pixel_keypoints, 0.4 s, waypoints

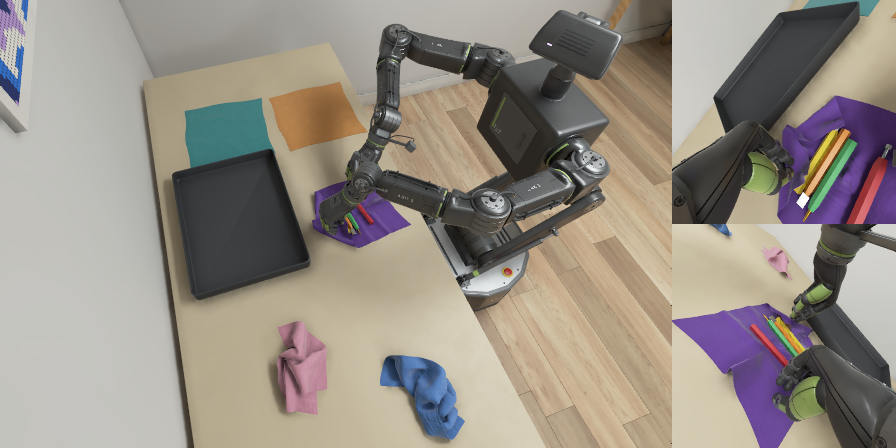R 91 -121 1285, 0 54 84, -66 64 -40, 10, tips 15 34 124, 21 59 125, 4 59 125, -13 60 121, -27 62 109. L 4 -7 1188, 16 53 83, 98 -15 -9, 0, tips 14 -38 124, 21 -52 126, 4 -54 125, -13 -55 122, -28 -57 109. Base. Camera 1835, 0 -52 -85

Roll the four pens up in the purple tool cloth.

R530405503531437505524448502t500500500i500500500m500499499r500501500l500500500 L499451514521489499498496508t501528501i501470499m500472500r500472500l501474500 B500500500
